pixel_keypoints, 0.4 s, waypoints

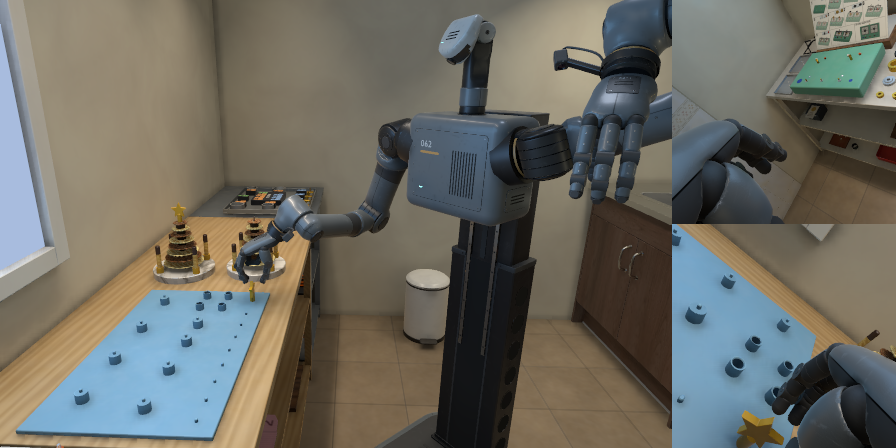R -225 149 1249, -6 95 29, -100 -7 3, 30, tips 17 24 123, 26 71 124, 6 72 124, -13 40 66. L 330 -56 583, -1 95 30, 53 -25 81, 96, tips 17 13 122, 29 -106 123, 6 -107 125, -18 -107 121. Base. Camera 596, 1 -95 -30

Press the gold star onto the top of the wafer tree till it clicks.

R416527497423589497408587496t499504501i499492501m500493501r500500501 L770289500 B500500500
